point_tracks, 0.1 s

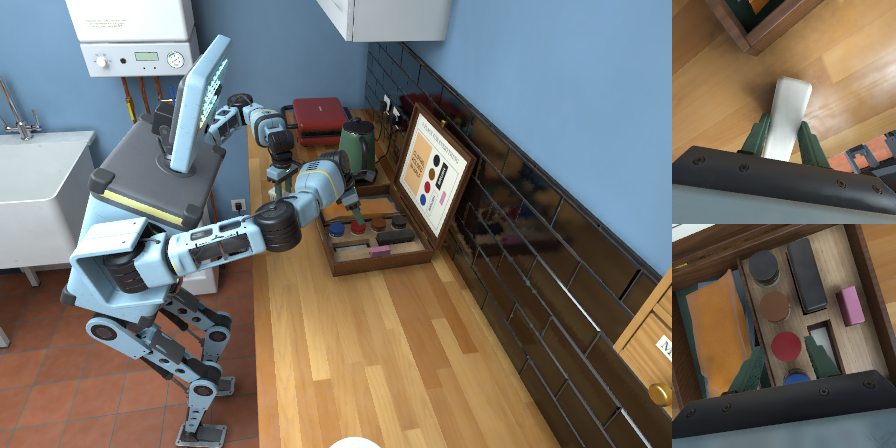R 71 -30 1324, 37 68 63, 17 62 -77, 57. L -186 -106 1498, -3 79 61, -56 49 -66, 39. Base. Camera 885, 3 -79 -62
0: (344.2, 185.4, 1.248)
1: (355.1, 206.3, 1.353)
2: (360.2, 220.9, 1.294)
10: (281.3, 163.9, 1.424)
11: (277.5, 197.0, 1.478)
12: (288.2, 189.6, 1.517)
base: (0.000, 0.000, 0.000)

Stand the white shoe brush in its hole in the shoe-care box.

0: (344.4, 182.8, 1.243)
1: (355.3, 204.0, 1.348)
2: (360.4, 218.6, 1.289)
10: (281.3, 164.4, 1.425)
11: (278.2, 197.0, 1.482)
12: (287.5, 190.5, 1.516)
